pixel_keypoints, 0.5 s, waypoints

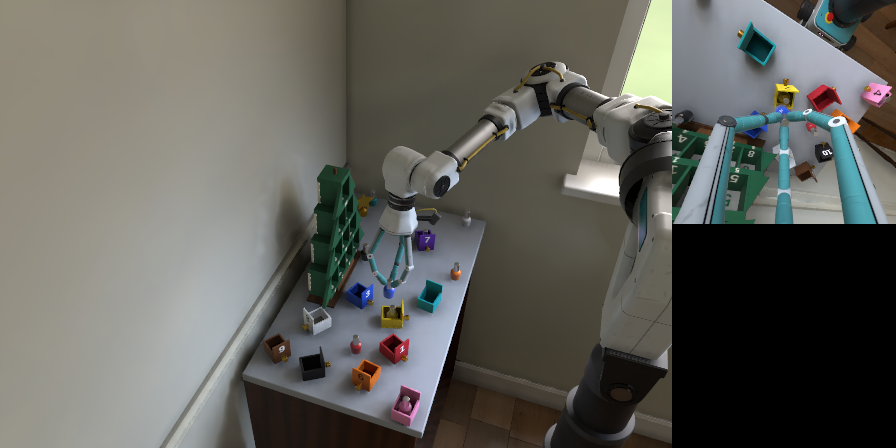R 128 132 1406, -6 86 51, -44 44 -78, 9, tips 0 -9 199, 9 5 199, -11 7 199. Base. Camera 1912, -1 -77 -64

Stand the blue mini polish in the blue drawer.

R536503523531561523524563533t500509497i488494495m511493495 B500500500
